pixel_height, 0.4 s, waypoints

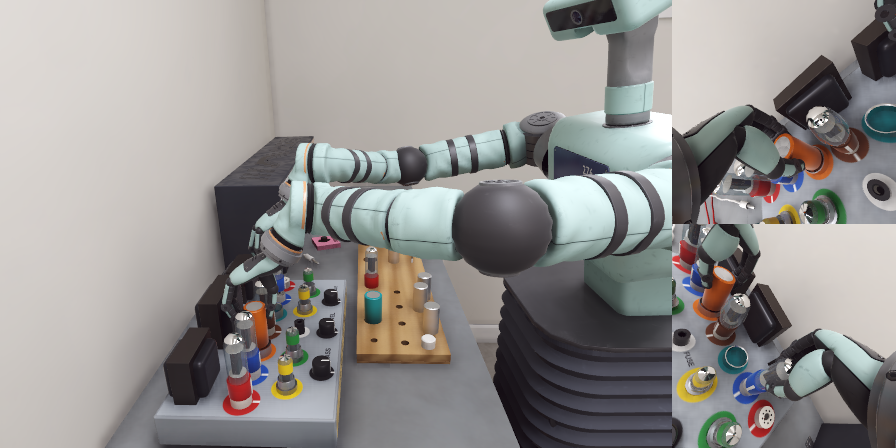R -132 346 751, 0 100 -2, -94 0 -34, 22, tips 13 21 104, 17 56 105, 3 56 105. L -144 365 585, -1 100 0, 99 1 13, 28, tips 13 -16 105, 17 -57 105, 4 -56 105. Base. Camera 494, -1 35 94, 100 3 0

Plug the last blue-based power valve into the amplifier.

R274261140500500500485t502516496i499489496m501495499 L253317122500500500485t501481496i500513496m500507498 B500500500
